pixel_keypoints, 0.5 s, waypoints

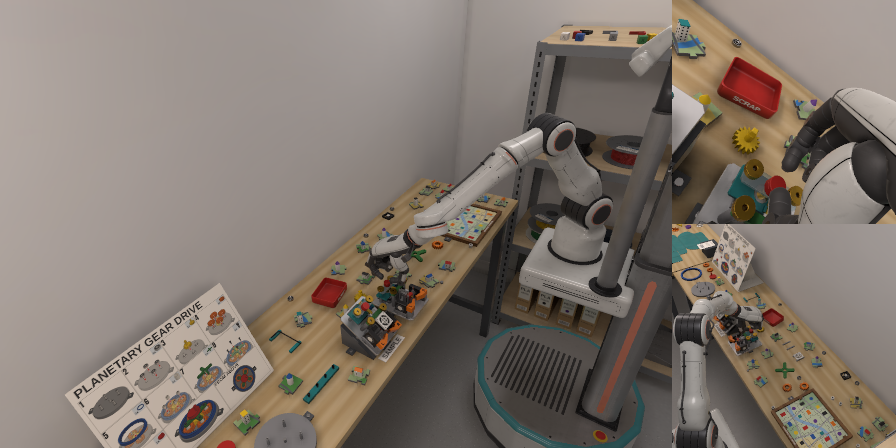R 168 186 1401, 8 83 54, -80 -28 54, 10, tips 25 45 154, 25 89 157, 9 62 101, -14 57 88, -31 56 81. Base. Camera 1004, -8 -84 -54

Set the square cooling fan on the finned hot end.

R549536498556582496545577500t499497500i499503500m500500504r500500506l501500503 B500500500
